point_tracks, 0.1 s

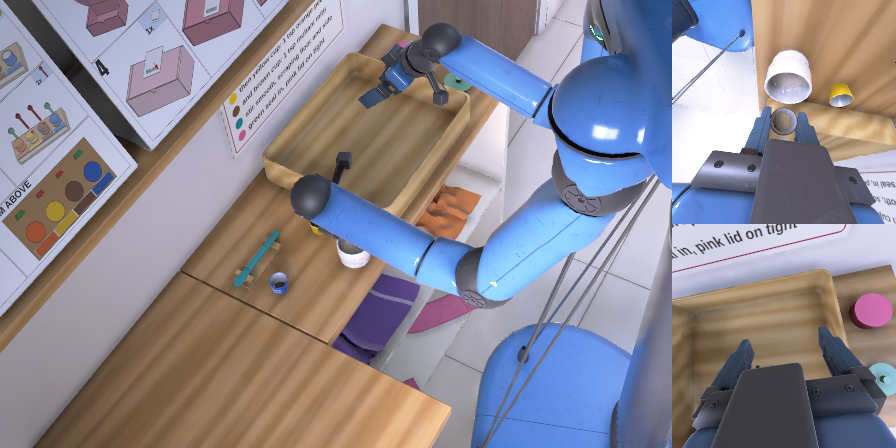R 90 -284 2018, -47 22 86, 53 -70 47, 94. L 37 -4 1849, 34 18 92, -84 -37 39, 36. Base. Camera 1554, -10 -60 -79
0: (410.5, 62.3, 1.915)
1: (364.6, 101.6, 1.991)
2: (393.2, 65.8, 2.045)
10: (333.0, 208.2, 1.739)
11: (342.4, 215.3, 1.860)
12: (367.9, 226.5, 1.839)
base: (0.000, 0.000, 0.000)

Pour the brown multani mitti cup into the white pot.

0: (410.7, 62.2, 1.915)
1: (364.7, 101.6, 1.991)
2: (393.4, 65.7, 2.045)
10: (329.1, 225.3, 1.739)
11: (341.0, 218.9, 1.859)
12: (365.8, 227.5, 1.841)
